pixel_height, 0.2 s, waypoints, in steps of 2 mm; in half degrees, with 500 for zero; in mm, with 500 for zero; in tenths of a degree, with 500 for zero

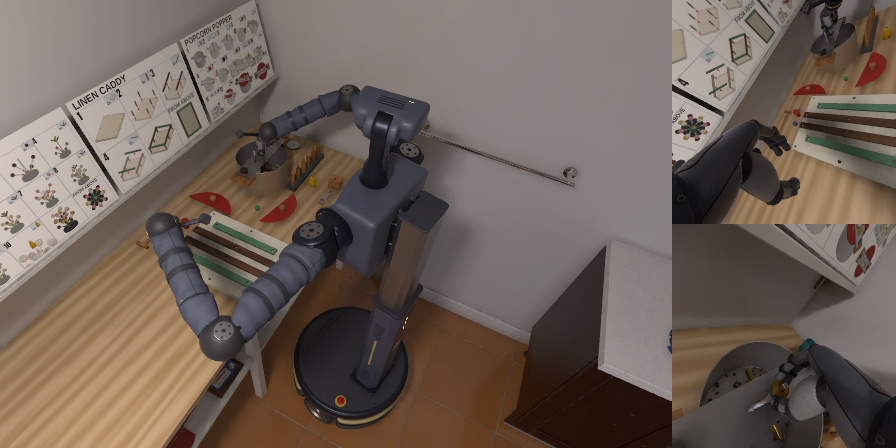R -233 1092 1338, -10 99 6, -17 -8 98, 20, tips 16 29 125, 24 63 125, 7 65 125, -10 43 56, -22 42 51. L -391 967 749, 0 100 0, 39 0 -92, 41, tips 16 -19 124, 24 -75 125, 6 -75 125, -10 -41 66, -21 -39 60. Base. Camera 2090, 5 75 66, 100 -7 0

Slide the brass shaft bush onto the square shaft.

R260151499500500500485t501523492i498489497m499488496r500500500l500500500 L178243562500500500501t500500500i499499499m500500500r500500499l501500499 B500500500
